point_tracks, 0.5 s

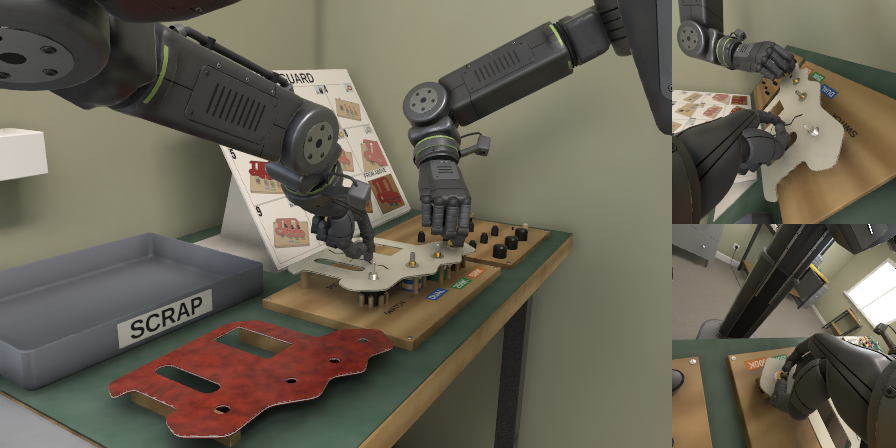R 155 31 810, -1 98 19, 7 19 -98, 3, tips 15 27 89, 16 51 91, 5 36 59, -8 34 52, -18 32 48. L 3 51 713, -9 92 37, -52 27 -81, 0, tips 27 -66 80, 24 -92 102, 5 -33 54, -8 -32 50, -19 -32 46. Base. Camera 273, 1 -96 -26
0: (454.9, 156.4, 0.787)
1: (448.5, 244.1, 0.821)
2: (452.9, 248.1, 0.798)
3: (0.015, 0.027, 0.089)
4: (0.016, 0.051, 0.091)
5: (0.005, 0.036, 0.059)
6: (-0.008, 0.034, 0.052)
7: (-0.018, 0.032, 0.048)
10: (347.5, 169.1, 0.669)
11: (332.9, 269.1, 0.705)
12: (341.7, 263.5, 0.721)
13: (0.027, -0.066, 0.080)
14: (0.024, -0.092, 0.102)
15: (0.005, -0.033, 0.054)
16: (-0.008, -0.032, 0.050)
17: (-0.019, -0.032, 0.046)
base: (0.000, 0.000, 0.000)

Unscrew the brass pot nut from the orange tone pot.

0: (459.0, 156.6, 0.786)
1: (456.3, 244.3, 0.821)
2: (443.4, 246.9, 0.804)
3: (0.015, 0.025, 0.090)
4: (0.015, 0.055, 0.092)
5: (0.005, 0.036, 0.060)
6: (-0.008, 0.034, 0.054)
7: (-0.018, 0.033, 0.049)
10: (348.9, 178.6, 0.674)
11: (330.8, 278.4, 0.706)
12: (339.7, 273.4, 0.723)
14: (0.024, -0.073, 0.107)
16: (-0.008, -0.032, 0.049)
17: (-0.018, -0.032, 0.046)
